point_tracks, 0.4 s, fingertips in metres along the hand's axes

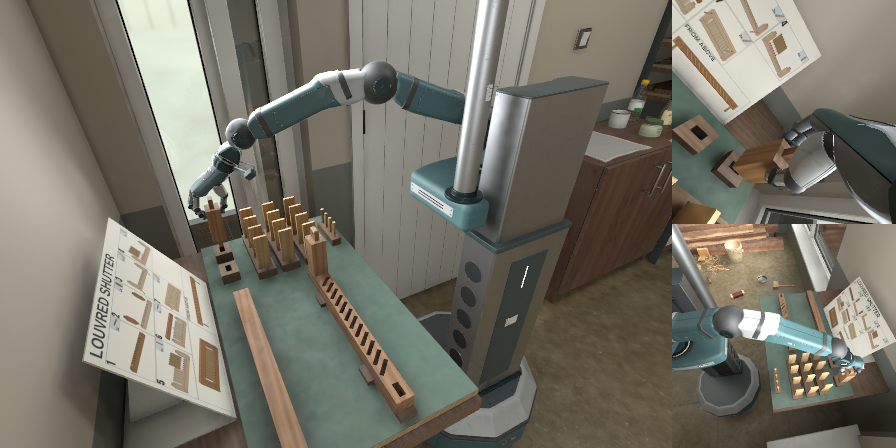R -340 -34 973, -5 72 69, -91 26 -33, 32, tips 16 23 124, 21 70 125, 4 70 125. Base. Camera 649, -5 -85 -53
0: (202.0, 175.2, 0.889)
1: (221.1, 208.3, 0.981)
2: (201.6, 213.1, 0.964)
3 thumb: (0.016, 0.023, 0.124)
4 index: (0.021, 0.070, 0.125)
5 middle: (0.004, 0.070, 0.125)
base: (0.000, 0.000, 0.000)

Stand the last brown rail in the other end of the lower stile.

0: (200.0, 167.4, 0.878)
1: (216.7, 202.2, 0.968)
2: (202.5, 205.6, 0.955)
3 thumb: (0.017, 0.045, 0.117)
4 index: (0.021, 0.054, 0.121)
5 middle: (0.004, 0.061, 0.122)
